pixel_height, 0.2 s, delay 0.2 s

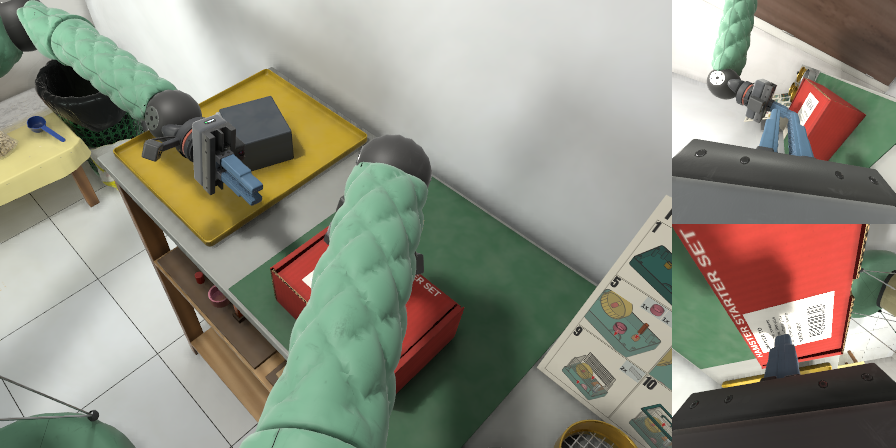R 23 633 469, -18 97 19, -73 0 -69, 0. L -125 575 540, 68 5 -74, -16 98 -8, 13. Base. Camera 750, 0 77 64, 100 1 0

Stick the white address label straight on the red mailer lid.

R347265099500500500500 L247183181500500500500 B500500500
